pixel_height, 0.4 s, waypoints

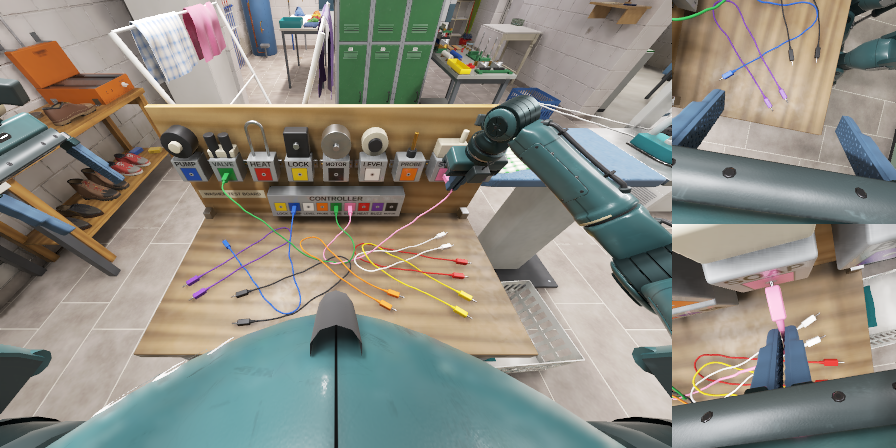R 301 368 456, 0 95 32, 100 -1 1, 5. L -403 250 273, 44 90 0, 0 0 -100, 110. Base. Head 0 49. Camera 575, 0 75 66, 100 0 0

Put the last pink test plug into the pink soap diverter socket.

R450182207500500500495 L089198326 B500500500
